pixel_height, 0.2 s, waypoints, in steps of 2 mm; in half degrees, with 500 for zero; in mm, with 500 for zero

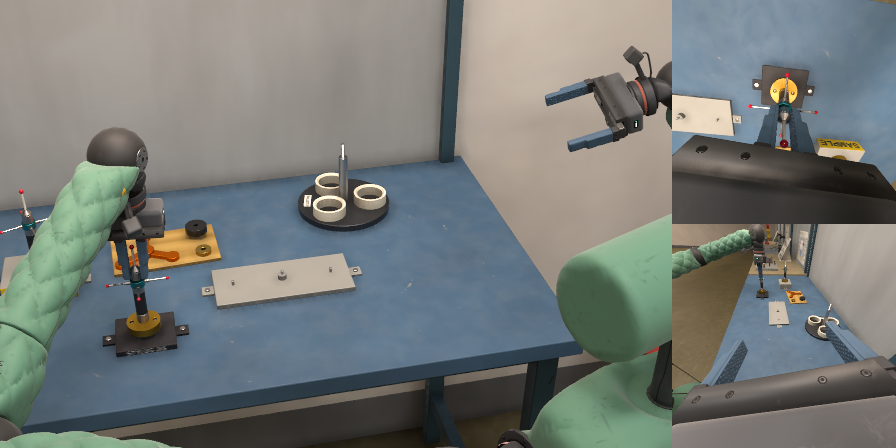R 384 721 1438, -96 28 -9, -16 -26 95, 110. L -336 864 1210, 0 100 -1, -100 0 -10, 17. Camera 1863, -1 54 84, 100 1 0

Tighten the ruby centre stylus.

R562120571 L135269499500500500483
